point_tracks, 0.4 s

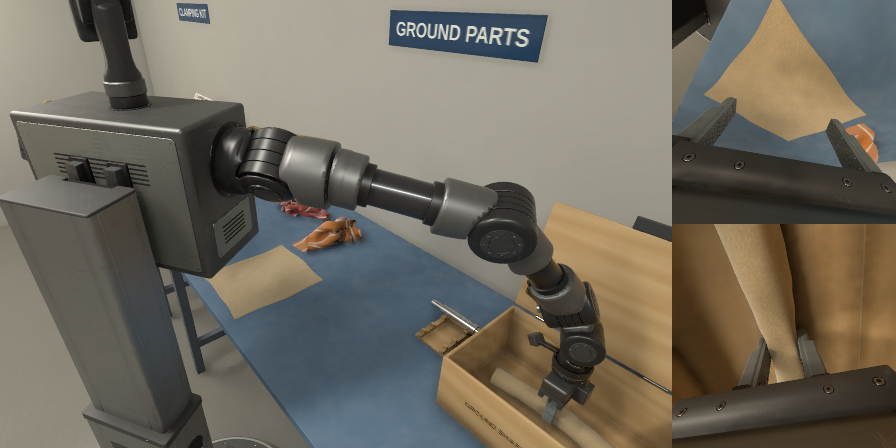R 456 393 858, 1 87 50, 79 -31 53, 31. L -358 51 1282, 41 85 32, 34 -47 81, 110. Base. Camera 803, -1 -87 -49
0: (568.1, 370.9, 0.798)
1: (546.3, 417.2, 0.844)
2: (558.8, 403.6, 0.871)
10: (201.1, 206.0, 1.244)
11: (232.3, 229.2, 1.335)
12: (208.5, 250.1, 1.229)
base: (0.000, 0.000, 0.000)

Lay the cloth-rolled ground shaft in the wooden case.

0: (568.3, 370.4, 0.798)
1: (547.9, 415.6, 0.846)
2: (558.2, 404.4, 0.868)
10: (200.8, 206.1, 1.244)
11: (232.0, 229.2, 1.335)
12: (208.2, 250.1, 1.229)
base: (0.000, 0.000, 0.001)
